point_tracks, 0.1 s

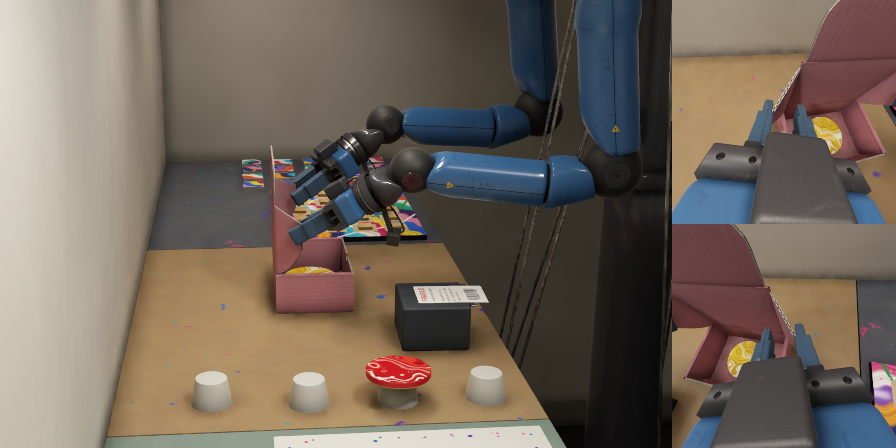R -78 -57 2076, -78 61 -16, -40 -28 88, 32. L -59 13 1856, -82 45 35, 24 -28 93, 32. Base. Camera 717, 0 -96 -30
0: (343.3, 155.5, 2.095)
1: (299.2, 196.6, 2.053)
2: (289.3, 189.7, 2.098)
10: (359.1, 198.5, 1.814)
11: (304.5, 226.4, 1.880)
12: (296.4, 235.2, 1.832)
base: (0.000, 0.000, 0.000)

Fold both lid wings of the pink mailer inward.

0: (350.0, 158.1, 2.075)
1: (301.3, 197.5, 2.047)
2: (295.6, 191.2, 2.089)
10: (364.4, 194.9, 1.836)
11: (306.6, 225.2, 1.887)
12: (303.0, 233.2, 1.843)
